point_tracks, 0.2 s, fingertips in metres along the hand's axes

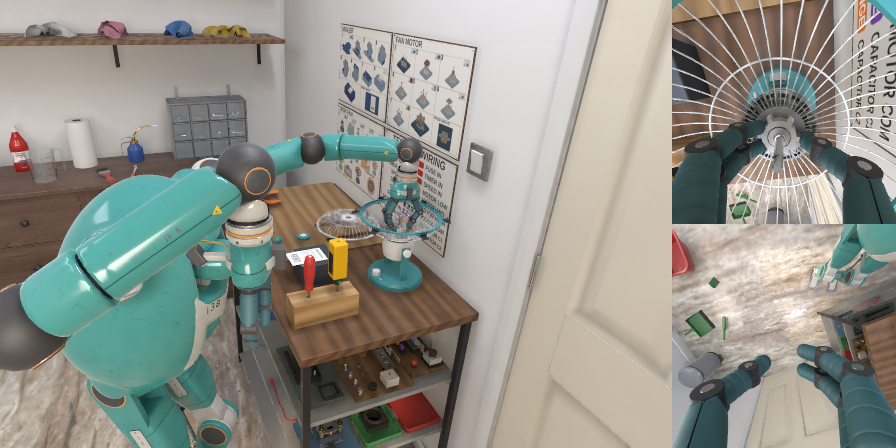R -115 148 670, -3 90 44, -4 -44 90, 28, tips 0 -23 146, 12 22 147, -12 22 146. L 199 2 1429, -4 89 45, 98 -6 20, 34, tips 0 25 144, 12 -27 146, -12 -25 146. Base. Camera 821, 3 -90 -44
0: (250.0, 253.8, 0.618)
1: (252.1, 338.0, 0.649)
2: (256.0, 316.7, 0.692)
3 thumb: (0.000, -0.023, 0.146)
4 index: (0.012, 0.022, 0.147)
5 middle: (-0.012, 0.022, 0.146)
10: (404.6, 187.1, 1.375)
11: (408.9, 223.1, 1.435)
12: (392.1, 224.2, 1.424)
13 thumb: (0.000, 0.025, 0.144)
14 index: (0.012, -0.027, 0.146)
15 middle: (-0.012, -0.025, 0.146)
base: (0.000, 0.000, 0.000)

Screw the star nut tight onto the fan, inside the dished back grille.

0: (250.0, 253.9, 0.618)
1: (252.2, 338.1, 0.649)
2: (256.1, 316.6, 0.692)
4 index: (0.012, 0.023, 0.147)
10: (404.9, 187.4, 1.373)
11: (407.1, 224.9, 1.423)
12: (394.3, 222.9, 1.432)
13 thumb: (0.000, -0.001, 0.133)
14 index: (0.012, -0.011, 0.141)
15 middle: (-0.012, -0.003, 0.138)
